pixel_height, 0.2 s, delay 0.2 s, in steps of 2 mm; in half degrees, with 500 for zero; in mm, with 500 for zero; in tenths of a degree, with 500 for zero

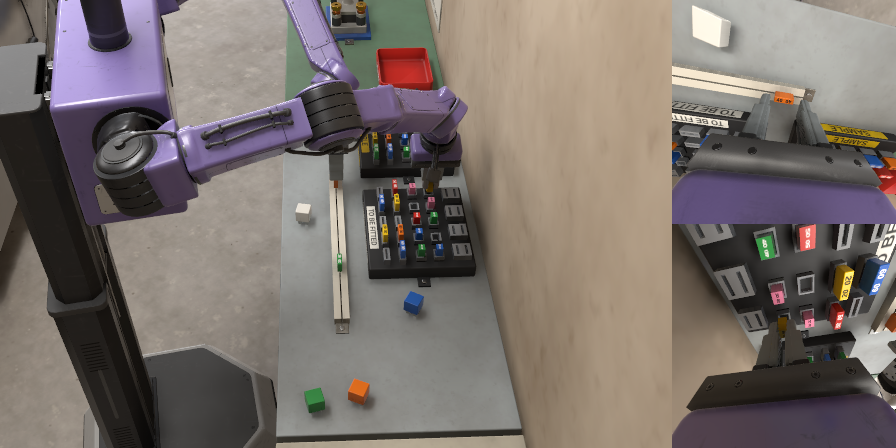R 185 1052 1204, -1 98 22, -100 0 -3, 11. L -8 1063 1260, 0 100 0, -3 0 100, 39. Base. Camera 1987, -1 70 72, 100 1 0

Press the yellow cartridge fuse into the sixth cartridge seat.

R428184460500500500489 L335166462 B500500500
